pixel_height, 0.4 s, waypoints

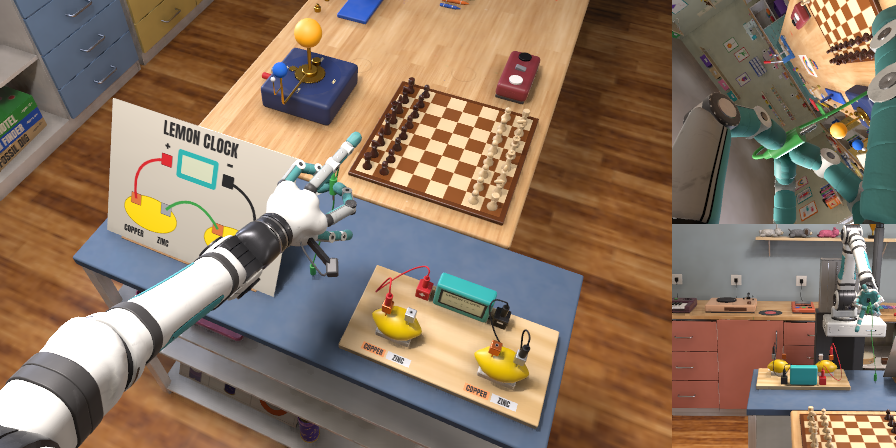R -1 688 615, 56 21 80, -82 8 56, 9, tips 0 -11 131, 96 -31 142, 7 11 132, -7 12 132, -95 -31 143. Base. Camera 1008, 0 79 61, 100 0 0

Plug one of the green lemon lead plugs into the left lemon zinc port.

R323163372518509486491t500512491i495502502m495487489r507488490l495499496 B500500500
